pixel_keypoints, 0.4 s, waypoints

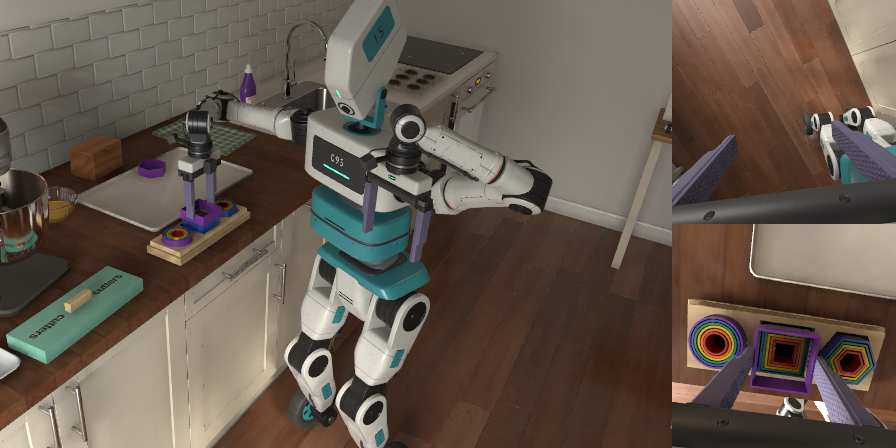R -383 -46 1890, -8 86 50, 47 -41 78, 80. L 114 34 1383, -8 86 50, -66 -42 62, 128. Base. Camera 1017, 8 -86 -50

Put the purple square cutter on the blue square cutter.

R364422503355489505375470501 L561446500
